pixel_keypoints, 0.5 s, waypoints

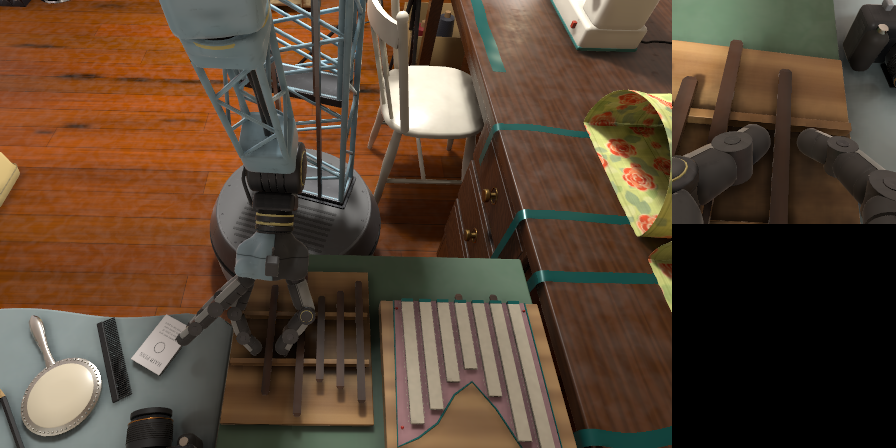R -107 187 690, -6 100 7, -100 -5 -8, 20, tips 0 -23 176, 30 124 157, 0 20 178, -30 125 157. Camera 706, 2 -58 -81

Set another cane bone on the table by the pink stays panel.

R436563504442674503423673505t500505500i500499500m500494500r500500500
